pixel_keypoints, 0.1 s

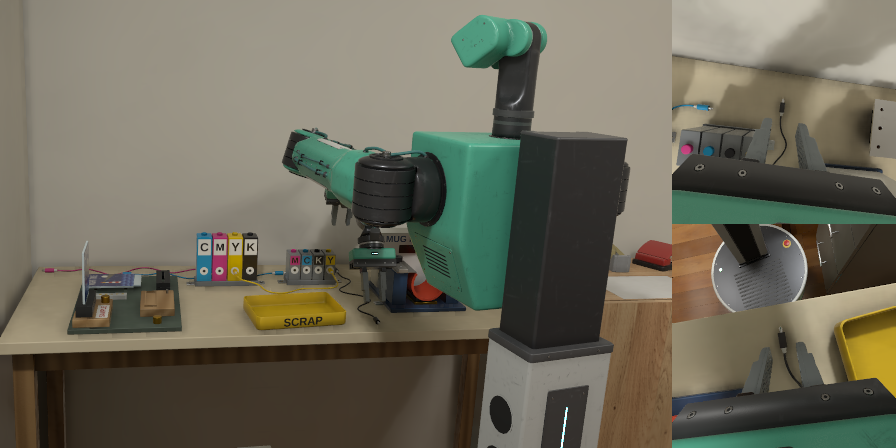R 96 182 1833, 5 98 -21, -97 0 -24, 30. L 14 -10 2161, -12 79 60, 98 0 19, 30. Base. Camera 637, 6 -97 -22

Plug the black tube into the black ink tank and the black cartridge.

R536541499546611499530612500 L509443500 B500500500
